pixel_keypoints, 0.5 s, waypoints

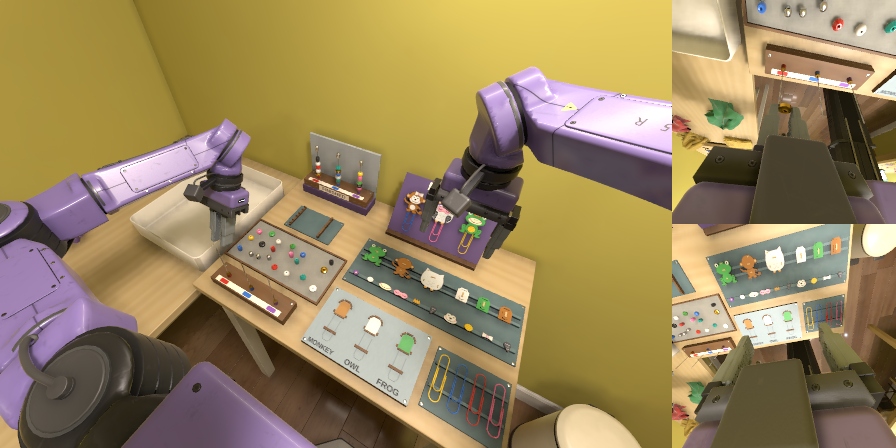R 198 18 481, 0 68 74, 85 39 -36, 94. L -255 29 655, -21 88 43, 86 38 -35, 17. Base. Camera 653, 0 -68 -74

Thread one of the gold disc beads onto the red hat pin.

R646428501 L383447498385525499375516496 B500500500
